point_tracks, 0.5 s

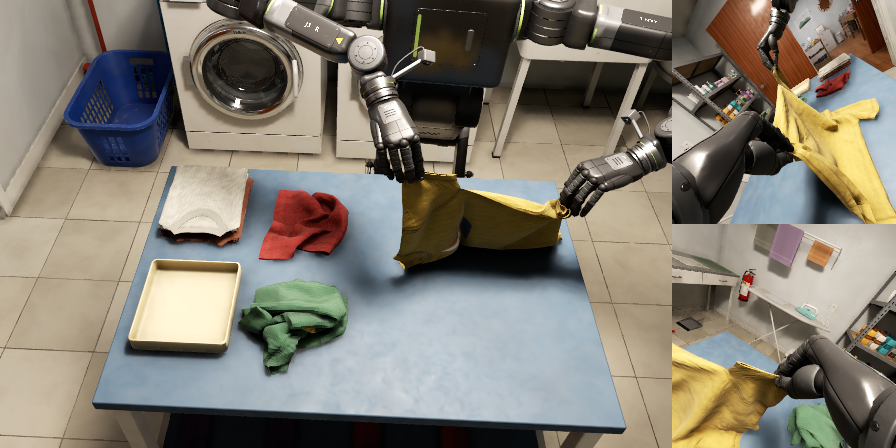R 143 -92 1127, 29 82 49, 14 47 -87, 0, tips 15 42 125, 22 52 126, 4 50 127, -12 47 122, -28 49 109. L 462 -43 1233, -41 70 58, 87 11 48, 0, tips 15 -43 124, 22 -55 127, 5 -51 125, -13 -47 122, -28 -49 109. Base. Camera 1034, 2 -69 -73
0: (397.8, 111.7, 1.068)
1: (412.6, 169.8, 1.136)
2: (415.4, 174.2, 1.118)
3: (0.015, 0.042, 0.125)
4: (0.022, 0.052, 0.126)
5: (0.004, 0.050, 0.127)
6: (-0.012, 0.047, 0.122)
7: (-0.028, 0.049, 0.109)
10: (608.9, 154.8, 1.163)
11: (571.8, 201.8, 1.237)
12: (564.9, 200.5, 1.228)
13: (0.015, -0.043, 0.124)
14: (0.022, -0.055, 0.127)
15: (0.005, -0.051, 0.125)
16: (-0.013, -0.047, 0.122)
17: (-0.028, -0.049, 0.109)
base: (0.000, 0.000, 0.000)

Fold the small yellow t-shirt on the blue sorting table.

0: (408.0, 135.7, 1.073)
1: (419.7, 194.7, 1.136)
2: (422.1, 199.2, 1.118)
3: (0.022, 0.088, 0.095)
4: (0.018, 0.024, 0.111)
5: (0.005, 0.033, 0.117)
10: (614.9, 189.1, 1.164)
11: (577.1, 234.3, 1.237)
12: (570.3, 233.2, 1.227)
13: (0.022, -0.087, 0.095)
14: (0.019, -0.027, 0.112)
15: (0.005, -0.038, 0.118)
